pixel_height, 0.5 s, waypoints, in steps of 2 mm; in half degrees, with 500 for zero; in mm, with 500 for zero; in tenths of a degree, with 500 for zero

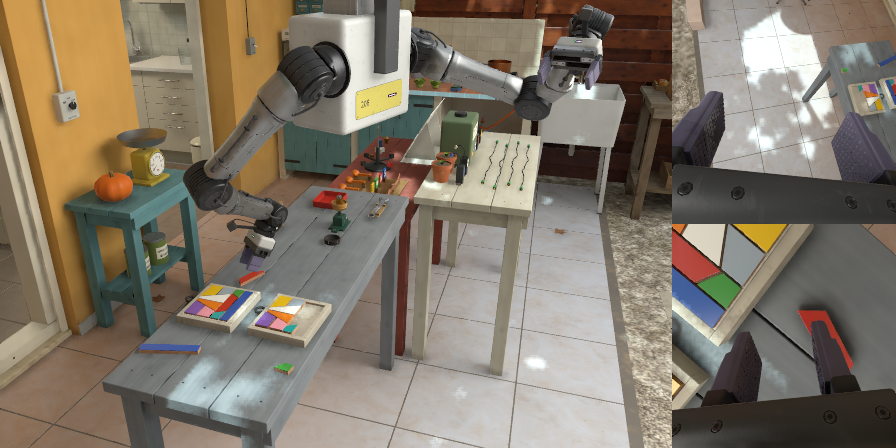R -273 861 1591, -42 87 -25, -49 2 87, 45. L 510 259 1338, -50 57 -65, -78 1 62, 94. Base. Camera 1801, 0 42 91, 100 1 0

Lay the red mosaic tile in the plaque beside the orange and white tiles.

R246258468500460503500 L564077771 B500500500
